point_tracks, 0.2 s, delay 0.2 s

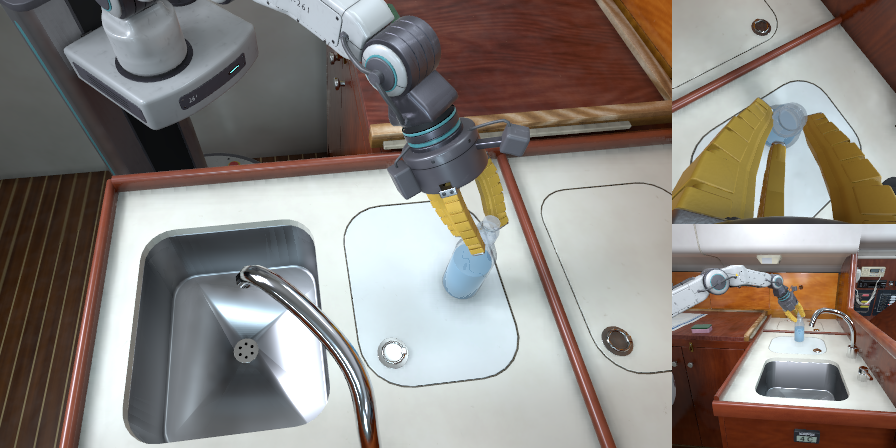R 183 13 589, 47 76 44, -27 60 -75, 31. Camera 1526, 1 -53 -85
0: (443.5, 155.1, 0.536)
1: (478.9, 221.1, 0.608)
2: (477.3, 245.9, 0.569)

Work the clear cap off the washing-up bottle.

0: (447.5, 143.1, 0.518)
1: (483.5, 219.4, 0.578)
2: (482.9, 230.1, 0.562)
